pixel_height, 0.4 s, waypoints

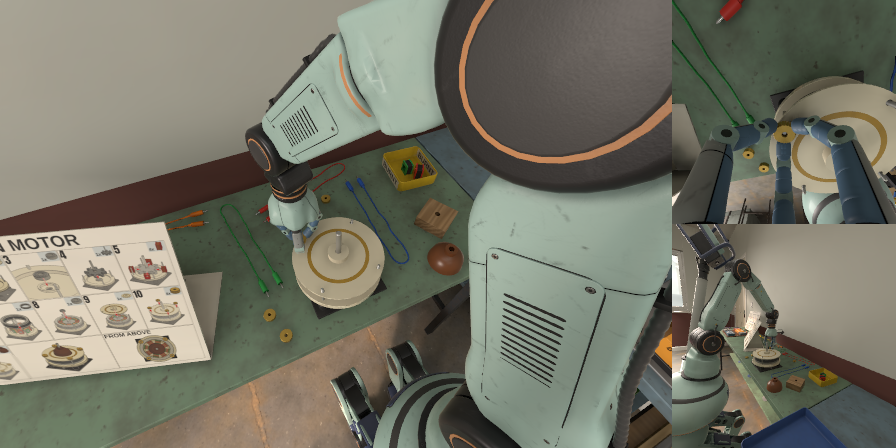R -78 518 328, 0 100 0, 93 0 -36, 19, tips 0 -17 146, 16 9 146, -15 8 146. Base. Head -25 55. Camera 623, 0 82 57, 100 0 0

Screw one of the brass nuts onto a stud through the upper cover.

R299236105500523500485t500509496i489495494m511493494 B500500500 E499500
